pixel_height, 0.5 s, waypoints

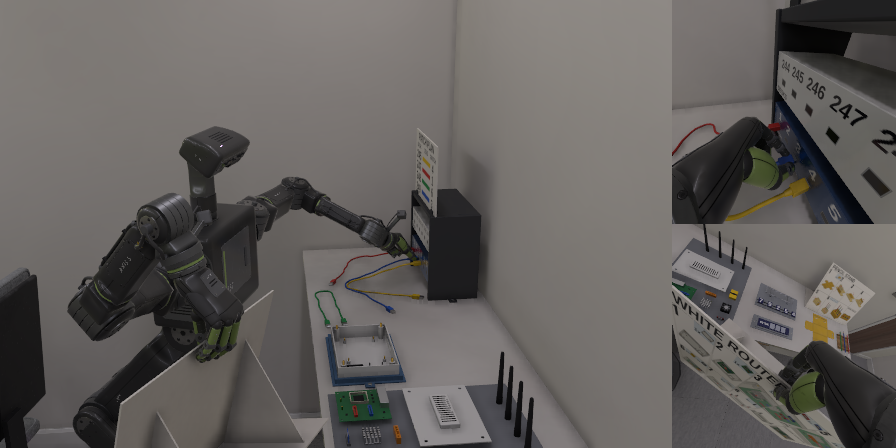R -207 530 977, -26 96 8, 92 27 -27, 0, tips 15 37 124, 20 50 125, 5 49 123, -12 46 122, -28 48 109. L 239 824 2113, 68 74 6, 2 5 -100, 0, tips 16 -37 124, 16 -60 125, 7 -46 62, -10 -43 56, -22 -42 51. Base. Camera 905, -1 32 95, 100 2 0

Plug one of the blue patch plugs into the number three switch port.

R208347375t499523491i499484493m500496498r501496498l500500500 L419257082500501500499t503464480i508537478m500500500r500501500l501501501 B499500501
